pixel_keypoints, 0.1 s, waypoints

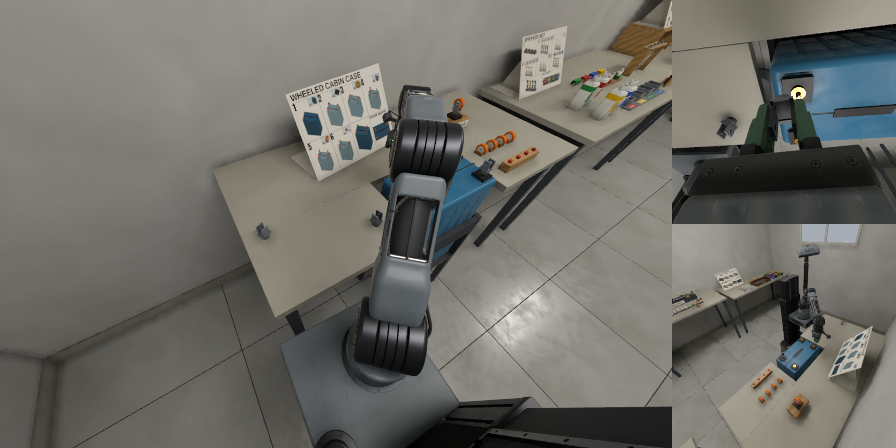R 204 -211 781, -1 61 79, 82 -45 36, 27. Base. Head -27 52. Camera 609, 0 -62 -79

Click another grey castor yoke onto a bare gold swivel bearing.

R575350502563403508568401495 B501500500 E501500
